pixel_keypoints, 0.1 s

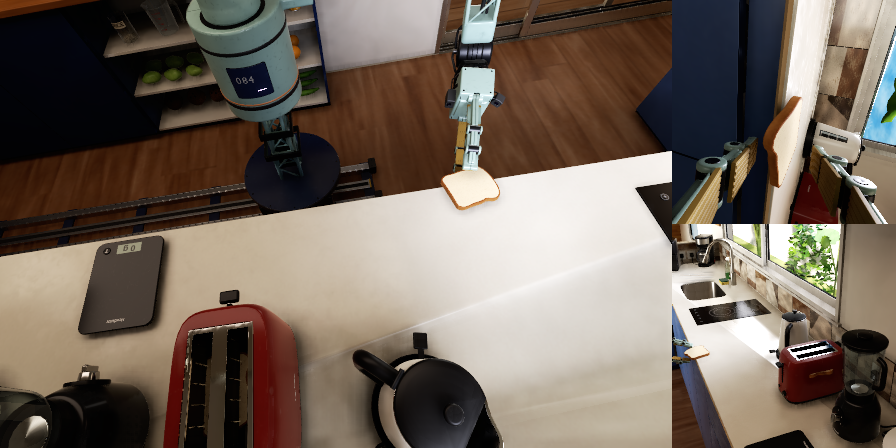R 318 -138 840, -15 96 -22, -8 -23 -97, 72. Camera 720, -10 -47 -88

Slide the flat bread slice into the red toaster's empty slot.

R630352507621428499634403500
